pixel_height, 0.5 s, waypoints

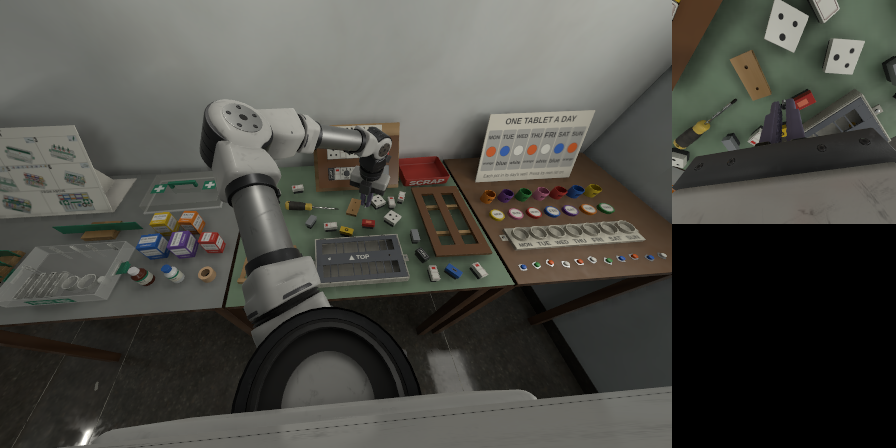R 102 559 523, -1 100 0, 90 1 -43, 8. Base. Head -4 53. Camera 649, 0 79 61, 100 0 0

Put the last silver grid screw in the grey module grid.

R380226085500375500492 B500500500 E499500
